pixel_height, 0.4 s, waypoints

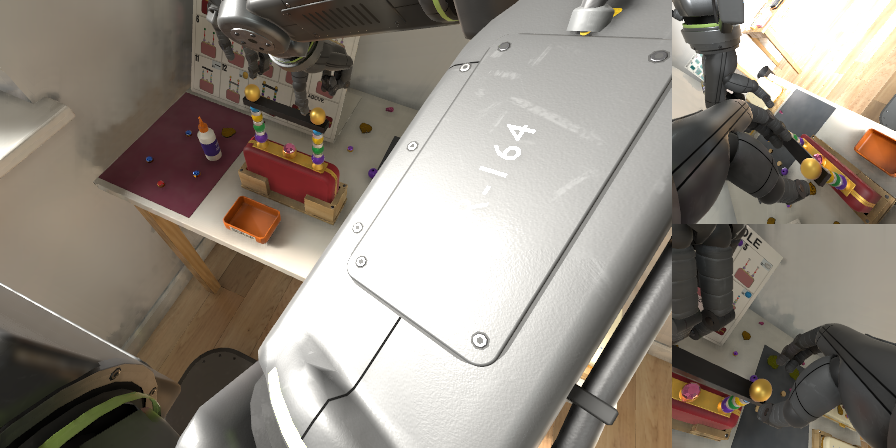R -13 352 422, 0 100 0, 60 0 80, 44, tips 13 11 105, 20 68 105, 5 68 105, -8 34 56, -18 33 50. L -128 335 474, 0 100 0, -77 0 64, 45, tips 12 -11 105, 20 -68 105, 5 -68 105, -8 -34 56, -18 -33 50. Base. Camera 644, 4 87 50, 100 -4 0

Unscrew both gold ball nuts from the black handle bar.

R316096292500500500499t500500500i500499500m500500500r500500500l500500500 L247071290500518500501t500500500i500500500m500499500r500500501l500500500 B500500500
